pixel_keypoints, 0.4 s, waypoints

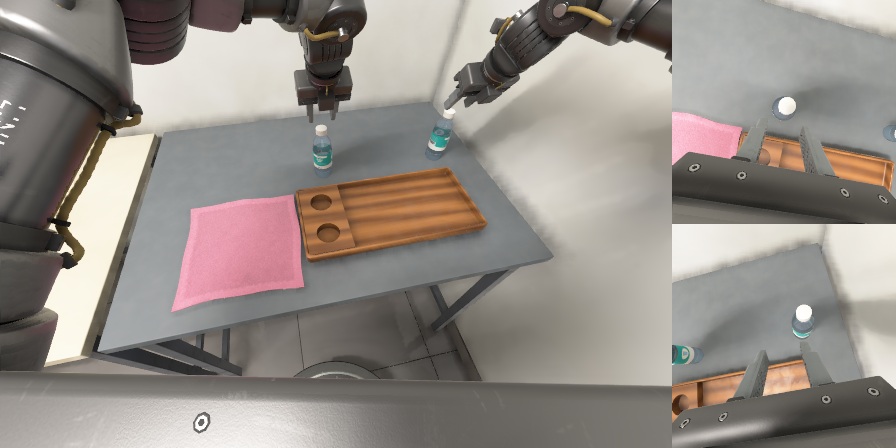R 301 -298 631, -12 5 99, 98 -17 12, 43. L -34 -262 619, -9 21 97, 98 -17 12, 43. Base. Camera 573, 0 -59 -81

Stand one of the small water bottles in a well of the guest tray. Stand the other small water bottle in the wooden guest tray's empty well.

R652274523607322519631318519 L487282523498335518473340518 B502500501
